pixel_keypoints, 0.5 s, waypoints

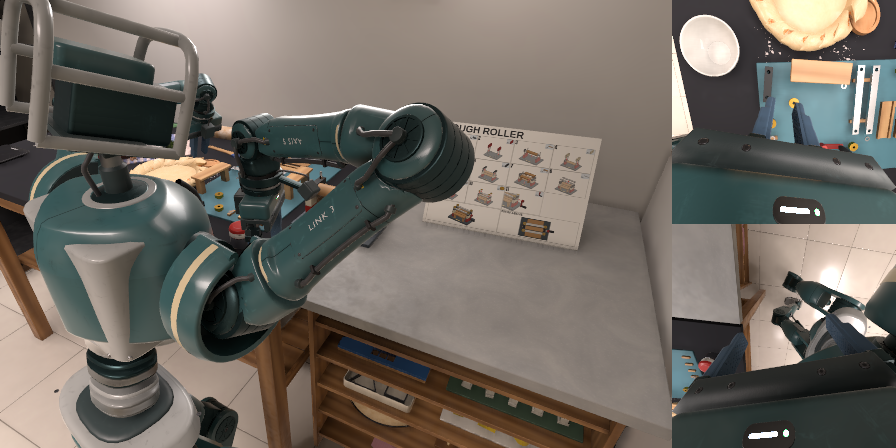R -120 45 765, 0 85 52, -12 52 -85, 110. L -407 -218 1286, -27 67 69, 67 -39 64, 25. Base. Camera 1573, 0 -85 -52

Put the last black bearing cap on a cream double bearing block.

R426446501 L365339501370386500357393500 B528444561
